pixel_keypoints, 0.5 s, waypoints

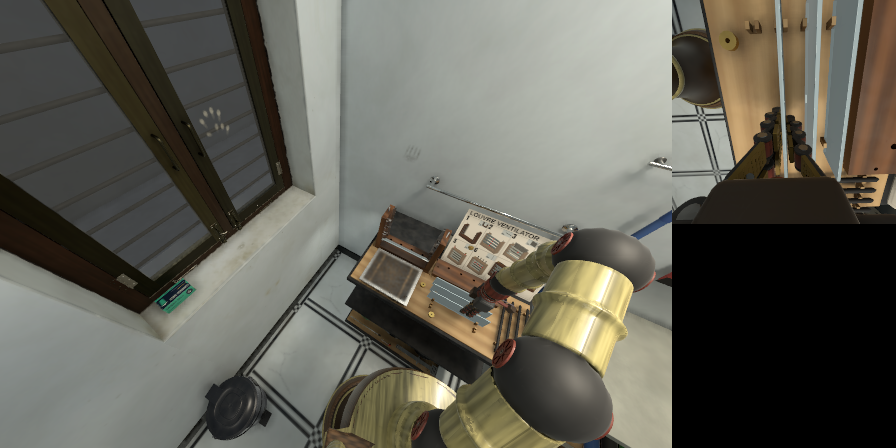R 560 371 957, 0 64 77, 55 -64 53, 5. Base. Camera 1052, 0 -64 -77

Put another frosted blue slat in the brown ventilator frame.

R640594412627607437628604428 B500500500
